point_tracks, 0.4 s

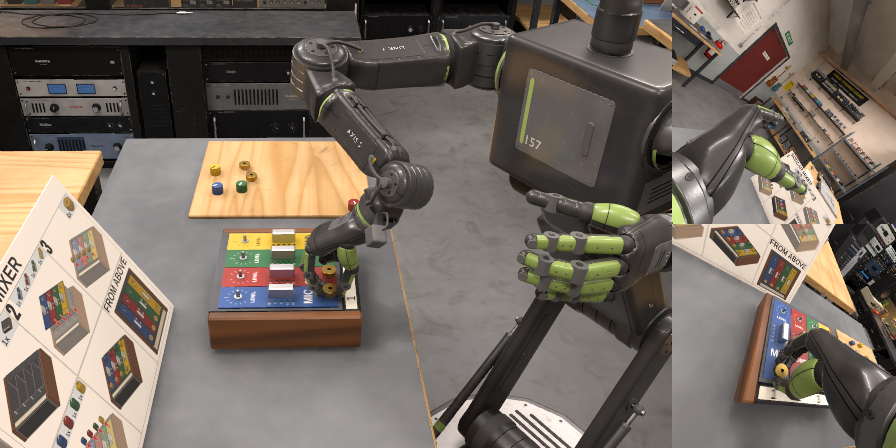R -9 101 1094, -1 84 54, -97 -15 21, 17, tips 14 30 124, 24 62 125, 6 62 125, -10 43 56, -22 42 51. L 195 -2 666, -95 -24 17, 26 -42 87, 96, tips 15 12 123, 21 -106 124, 4 -106 125, -13 -107 122, -28 -104 102. Base. Camera 782, 2 -83 -55
0: (329.7, 223.2, 1.029)
1: (340.3, 288.5, 1.090)
2: (318.0, 284.6, 1.098)
3: (0.014, 0.030, 0.124)
4: (0.024, 0.062, 0.125)
5: (0.006, 0.062, 0.125)
6: (-0.010, 0.043, 0.056)
7: (-0.022, 0.042, 0.051)
10: (664.2, 251.7, 0.646)
11: (536.4, 197.6, 0.717)
12: (535.6, 247.3, 0.616)
13: (0.015, 0.012, 0.123)
14: (0.021, -0.106, 0.124)
15: (0.004, -0.106, 0.125)
16: (-0.013, -0.107, 0.122)
17: (-0.028, -0.104, 0.102)
base: (0.000, 0.000, 0.000)

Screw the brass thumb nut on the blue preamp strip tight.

0: (329.9, 223.5, 1.028)
1: (342.2, 291.2, 1.085)
2: (316.4, 281.7, 1.104)
3: (0.015, 0.024, 0.125)
4: (0.024, 0.069, 0.125)
5: (0.006, 0.069, 0.125)
6: (-0.010, 0.043, 0.057)
7: (-0.021, 0.042, 0.051)
10: (664.5, 251.7, 0.645)
11: (536.6, 197.7, 0.716)
12: (535.7, 247.2, 0.615)
